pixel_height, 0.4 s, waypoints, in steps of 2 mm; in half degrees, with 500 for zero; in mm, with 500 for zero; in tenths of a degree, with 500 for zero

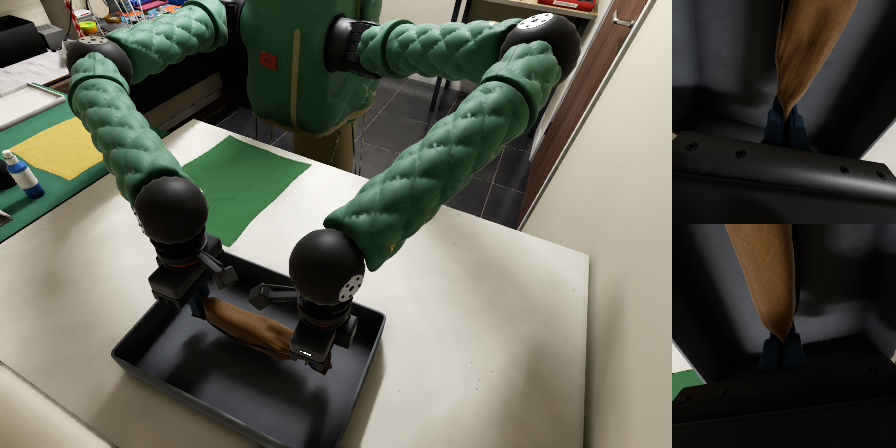R -206 552 334, -3 100 -7, -36 -8 -93, 4. L -3 552 247, -3 100 -8, 35 8 93, 4. Base. Camera 1404, 3 72 69, 100 -4 0

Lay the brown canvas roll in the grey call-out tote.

R183339413499500500496 L303395413499500500502 B500500500
